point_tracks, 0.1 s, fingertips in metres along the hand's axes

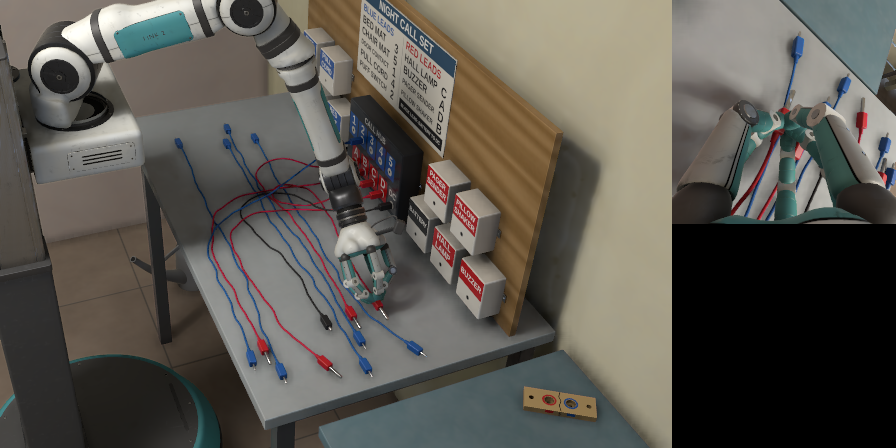R 78 144 1737, 28 96 -7, -96 27 -7, 5, tips 0 -9 142, 7 -2 141, 5 7 142, -3 13 143, -12 -10 144. Base. Camera 1201, 5 -80 -60
0: (357.0, 237.6, 1.745)
1: (379.8, 293.5, 1.738)
2: (367.9, 297.0, 1.736)
3 thumb: (0.000, -0.009, 0.142)
4 index: (0.007, -0.002, 0.141)
5 middle: (0.005, 0.007, 0.142)
6 ring: (-0.003, 0.013, 0.143)
7 little: (-0.012, -0.010, 0.144)
base: (0.000, 0.000, 0.000)

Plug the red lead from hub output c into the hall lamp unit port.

0: (357.0, 228.1, 1.735)
1: (383.2, 283.4, 1.729)
2: (364.8, 288.8, 1.726)
3 thumb: (0.000, 0.010, 0.127)
4 index: (-0.020, 0.006, 0.116)
5 middle: (-0.013, -0.018, 0.114)
6 ring: (0.012, -0.017, 0.115)
7 little: (0.020, 0.008, 0.114)
